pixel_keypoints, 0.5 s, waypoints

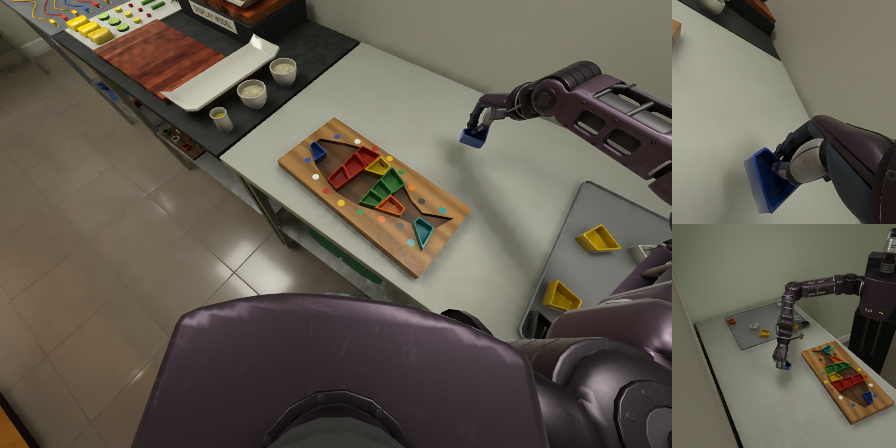R 346 -239 561, 0 38 93, -12 -92 37, 0, tips 12 33 104, 20 44 106, 5 44 105, -8 35 47, -18 35 42. Base. Camera 505, 0 -41 -91

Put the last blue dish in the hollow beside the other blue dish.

R570269538557345529557333533t502515494i499493497m500493496r499501500l500499501
